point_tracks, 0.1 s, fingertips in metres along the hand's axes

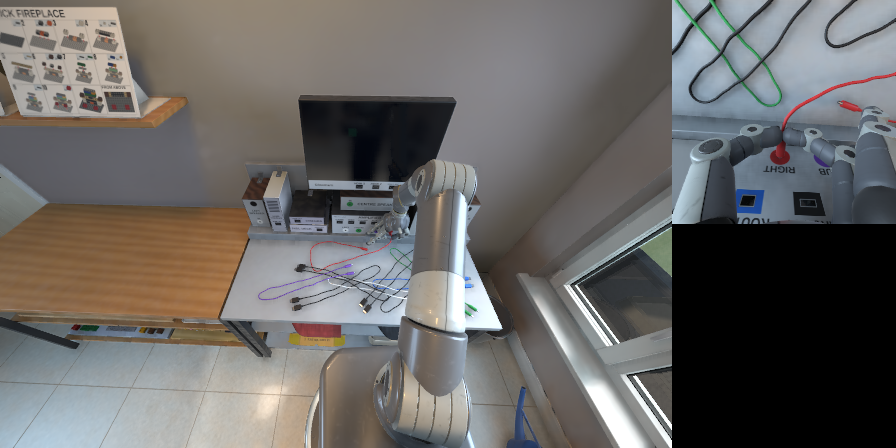R 264 68 1081, 0 64 77, -100 -1 0, 0, tips 0 -14 159, 30 107 171, 0 8 161, -30 105 172. Base. Camera 920, 0 -68 -74
0: (394.8, 220.9, 0.989)
1: (391.7, 237.0, 1.081)
2: (387.5, 237.0, 1.081)
3 thumb: (0.000, -0.014, 0.159)
4 index: (0.030, 0.107, 0.171)
5 middle: (0.000, 0.008, 0.161)
6 ring: (-0.030, 0.105, 0.172)
base: (0.000, 0.000, 0.000)

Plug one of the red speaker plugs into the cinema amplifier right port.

0: (394.5, 218.3, 0.993)
1: (391.4, 234.4, 1.086)
2: (387.3, 234.4, 1.086)
3 thumb: (0.000, -0.009, 0.155)
5 middle: (0.000, 0.000, 0.156)
6 ring: (-0.030, 0.107, 0.171)
